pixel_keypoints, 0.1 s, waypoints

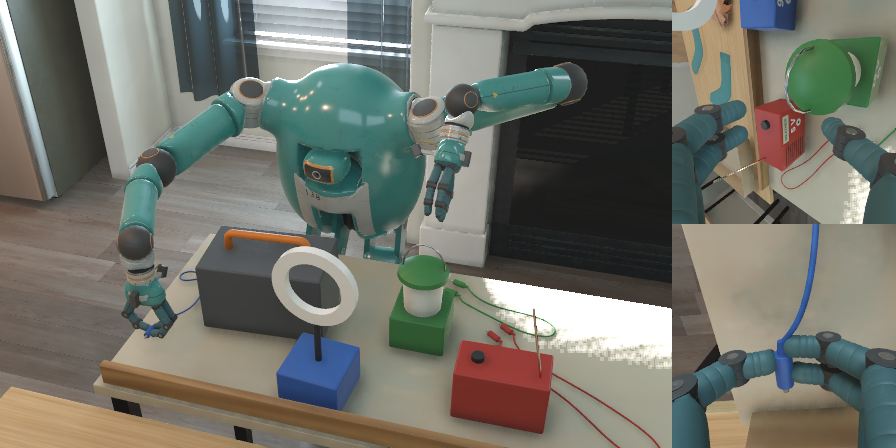R -402 237 1746, 3 85 53, 95 15 -29, 5, tips 0 -13 128, 12 8 129, -12 12 130. L 209 -26 1634, -22 97 -5, 32 12 94, 60, tips 0 40 145, 12 -38 147, -12 -38 147. Base. Camera 2019, -3 -83 -56

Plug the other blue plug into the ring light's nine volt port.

R310561488315628488323630489t500517488i500486491m500486492 L612395501604485502596476499t500500500i500501500m500500500 B501501500
